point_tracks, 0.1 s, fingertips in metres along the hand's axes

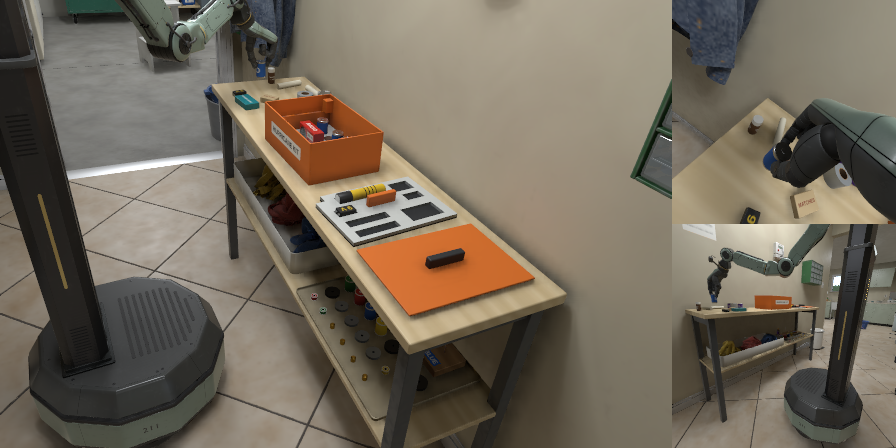R -270 -580 1875, -11 77 62, 85 -25 47, 14, tips 19 33 148, 21 79 150, 8 53 77, -13 51 68. Base. Camera 1471, 6 -83 -55
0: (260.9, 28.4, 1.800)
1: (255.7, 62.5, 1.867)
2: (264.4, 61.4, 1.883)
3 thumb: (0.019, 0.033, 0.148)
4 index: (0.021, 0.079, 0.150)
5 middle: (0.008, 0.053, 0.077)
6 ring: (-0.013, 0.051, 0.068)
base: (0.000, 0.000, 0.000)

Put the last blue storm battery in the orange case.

0: (266.8, 26.7, 1.756)
1: (263.0, 61.3, 1.826)
2: (268.5, 60.9, 1.835)
3 thumb: (0.021, 0.051, 0.143)
4 index: (0.023, 0.061, 0.145)
6 ring: (-0.013, 0.050, 0.069)
